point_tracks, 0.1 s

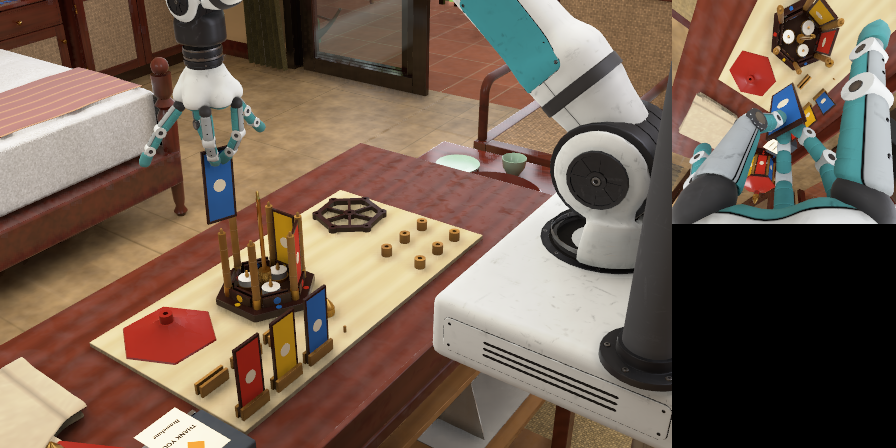R -193 -112 1311, 4 87 48, 60 37 -71, 6, tips 0 -9 147, 105 -34 136, 7 10 147, -7 9 147, -105 -34 135. Base. Camera 875, -4 -87 -49
0: (205.6, 81.2, 1.253)
1: (210.7, 150.6, 1.320)
2: (218.6, 155.4, 1.302)
3: (0.000, -0.009, 0.147)
4: (0.105, -0.034, 0.136)
5: (0.007, 0.010, 0.147)
6: (-0.007, 0.009, 0.147)
7: (-0.105, -0.034, 0.135)
base: (0.000, 0.000, 0.000)

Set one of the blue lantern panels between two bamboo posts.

0: (213.0, 62.7, 1.289)
1: (218.8, 131.5, 1.355)
2: (224.0, 135.2, 1.340)
3: (0.000, -0.006, 0.145)
4: (0.109, -0.035, 0.133)
5: (0.005, 0.009, 0.146)
6: (-0.005, 0.007, 0.145)
